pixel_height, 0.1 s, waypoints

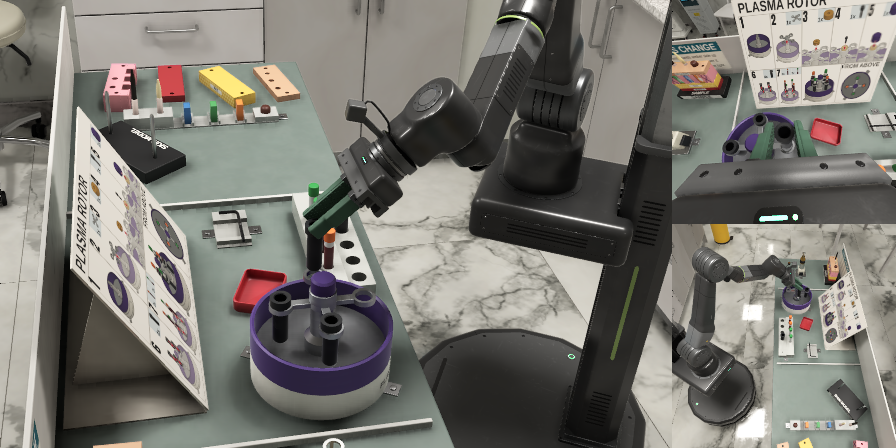R -1 708 1051, -72 67 -17, -23 0 97, 28. Base. Camera 932, 2 56 83, 100 -4 0

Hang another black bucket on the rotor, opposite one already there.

R316239193500501500495 B500500500
